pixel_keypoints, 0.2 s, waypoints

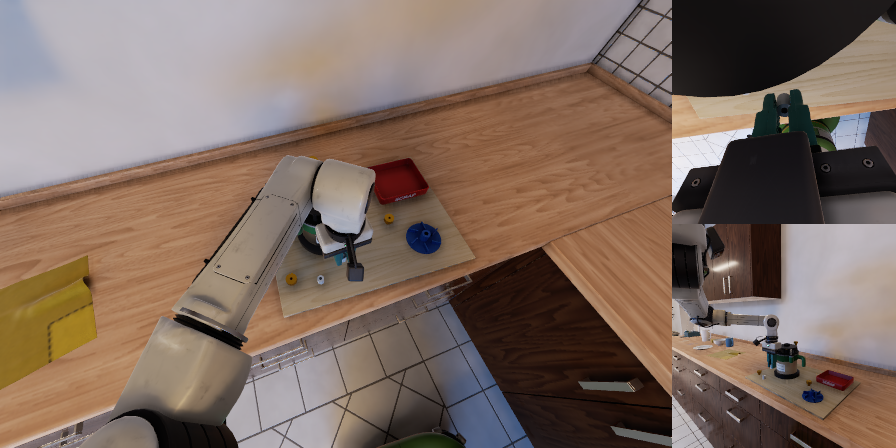R 15 70 543, 0 52 86, 94 -30 18, 14. Base. Head -14 59. Camera 601, 0 -52 -86

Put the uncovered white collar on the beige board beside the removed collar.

R506527591501563578509560571 B500500500 E500500
